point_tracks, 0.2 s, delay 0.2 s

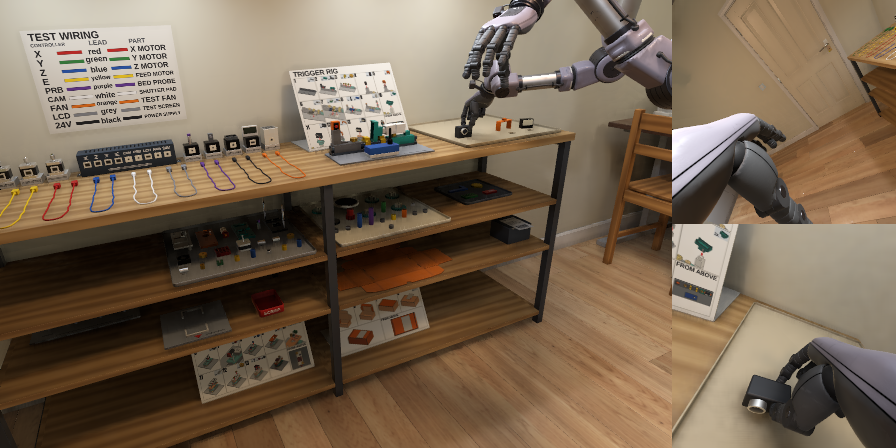R 487 -360 1655, -15 93 34, -14 -36 92, 11, tips 15 29 124, 22 64 125, 5 45 63, -12 43 56, -28 40 51. L 297 -285 871, -11 97 20, 76 -4 65, 96, tips 15 12 123, 26 -105 124, 5 -106 125, -16 -106 122, -40 -102 103. Base. Camera 1236, -5 -92 -39
0: (475.0, 92.1, 1.614)
1: (468.6, 126.2, 1.640)
2: (465.2, 124.8, 1.669)
3: (0.015, 0.029, 0.124)
4: (0.022, 0.064, 0.125)
5: (0.005, 0.045, 0.063)
6: (-0.012, 0.043, 0.056)
7: (-0.028, 0.040, 0.051)
10: (499.6, 10.5, 0.847)
11: (503.5, 81.3, 0.908)
12: (471.1, 71.2, 0.833)
13: (0.015, 0.012, 0.123)
14: (0.026, -0.105, 0.124)
15: (0.005, -0.106, 0.125)
16: (-0.016, -0.106, 0.122)
17: (-0.040, -0.102, 0.103)
base: (0.000, 0.000, 0.000)

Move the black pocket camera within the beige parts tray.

0: (475.1, 92.2, 1.614)
1: (468.9, 126.3, 1.639)
2: (465.1, 124.9, 1.671)
3: (0.016, 0.026, 0.124)
4: (0.022, 0.067, 0.125)
7: (-0.027, 0.039, 0.051)
